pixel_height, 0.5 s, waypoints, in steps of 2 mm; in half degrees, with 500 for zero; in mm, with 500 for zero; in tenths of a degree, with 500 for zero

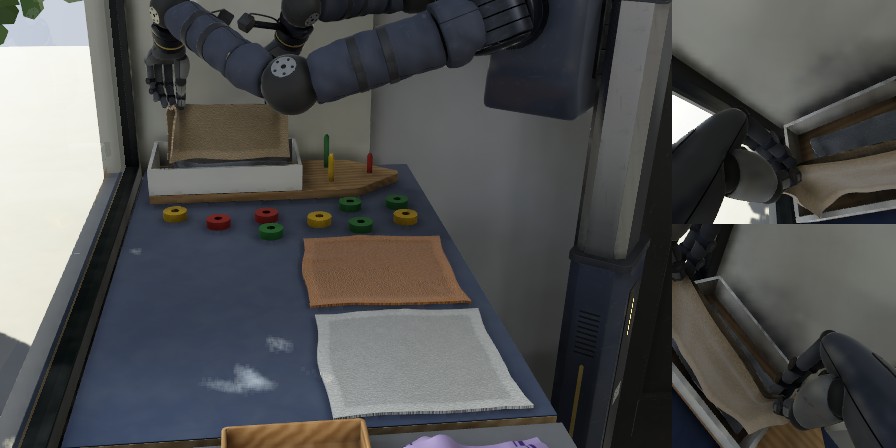R -127 408 1557, -2 100 -1, -47 0 88, 2, tips 9 36 125, 20 50 125, 5 55 127, -13 47 121, -27 49 110. L -308 408 1538, 2 100 0, 34 0 -94, 0, tips 19 -38 125, 19 -54 126, 4 -51 125, -13 -47 121, -28 -49 109. Base. Camera 1544, 0 40 92, 100 -1 0

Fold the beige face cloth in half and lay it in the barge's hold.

R271099568500500500498t510534485i499483492m500487493r500500500l500500500 L178100568t500469485i500518492m501507497r500500500l500500500
